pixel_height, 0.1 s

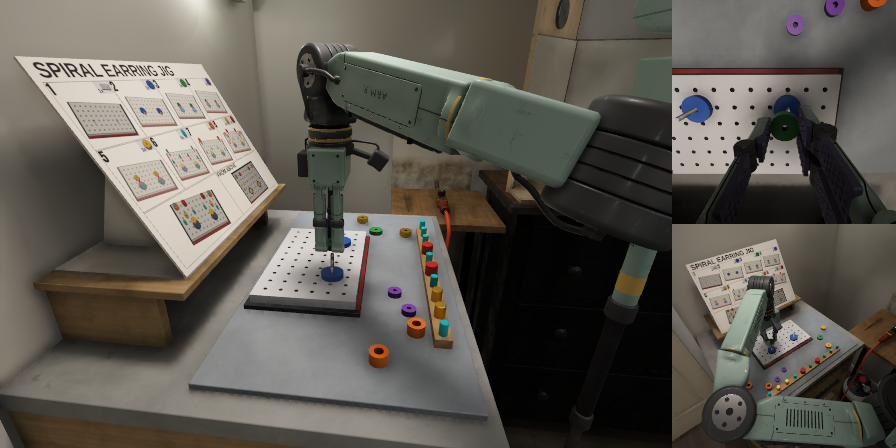R -10 242 540, 0 100 0, -14 0 -99, 27. Base. Camera 345, 0 38 92, 100 1 0

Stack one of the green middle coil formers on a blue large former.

R331238099500500500473 B500500500
